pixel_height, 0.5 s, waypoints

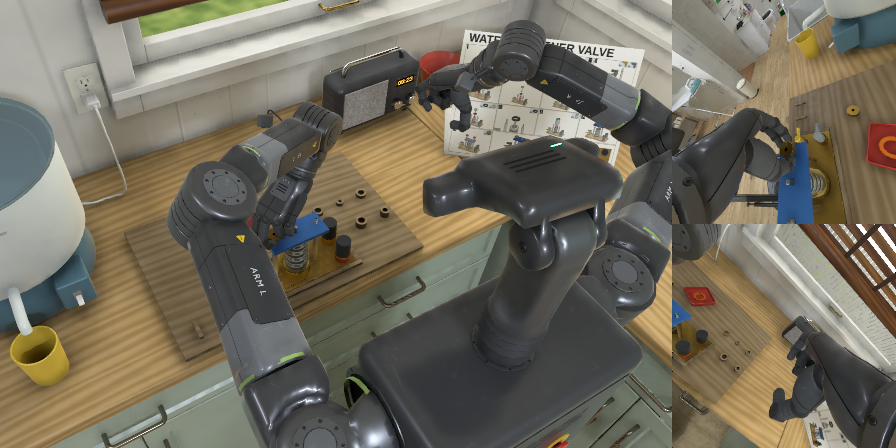R 227 690 865, 0 100 0, -67 0 75, 31, tips 16 15 107, 16 78 108, 6 44 74, -10 40 66, -21 39 60. L -76 837 700, 0 100 1, 58 -1 81, 20, tips 15 -30 124, 24 -65 125, 6 -65 126, -10 -42 56, -22 -42 51. Base. Camera 994, 3 75 66, 100 -5 0

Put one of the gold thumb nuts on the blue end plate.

R439119304500500500499t500501500i500499500m500500500r500500499l500500500 L274232154500500500485t500488496i499506498m500509497r500500500l500500500 B500500500
